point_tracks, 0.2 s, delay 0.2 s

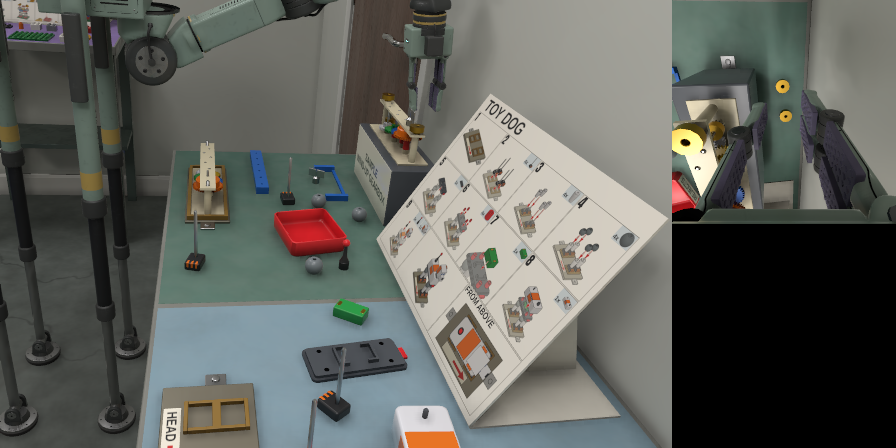R 180 -252 1231, 1 88 48, 98 -9 15, 32. Base. Camera 497, 10 -88 -46
0: (427.1, 39.2, 1.173)
1: (410.8, 100.1, 1.227)
2: (435.6, 98.6, 1.235)
base: (0.000, 0.000, 0.000)

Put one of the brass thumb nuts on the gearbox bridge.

0: (439.0, 73.0, 1.145)
1: (420.7, 133.7, 1.199)
2: (446.0, 132.4, 1.207)
